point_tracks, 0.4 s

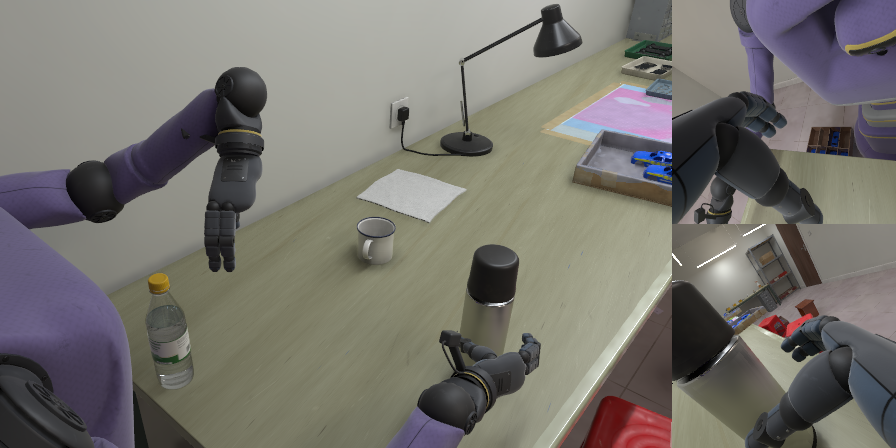R 246 187 911, 4 -22 98, 100 3 -3, 83, tips 17 -11 104, 26 92 107, 7 92 107. L -148 22 809, 0 86 51, 1 -51 86, 83, tips 17 11 104, 26 -92 107, 7 -92 107. Camera 766, 0 -86 -51
0: (513.2, 380.0, 0.793)
1: (460.0, 342.0, 0.912)
2: (526.6, 344.3, 0.909)
3: (0.017, -0.011, 0.104)
4: (0.026, 0.092, 0.107)
5: (0.007, 0.092, 0.107)
10: (219.2, 159.6, 0.748)
11: (233.3, 220.4, 0.853)
12: (221.1, 260.2, 0.765)
13: (0.017, 0.011, 0.104)
14: (0.026, -0.092, 0.107)
15: (0.007, -0.092, 0.107)

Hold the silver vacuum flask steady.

0: (501.0, 362.0, 0.853)
1: (452.6, 328.5, 0.972)
2: (515.1, 330.6, 0.969)
10: (219.3, 159.6, 0.748)
11: (233.5, 220.4, 0.853)
12: (221.2, 260.2, 0.765)
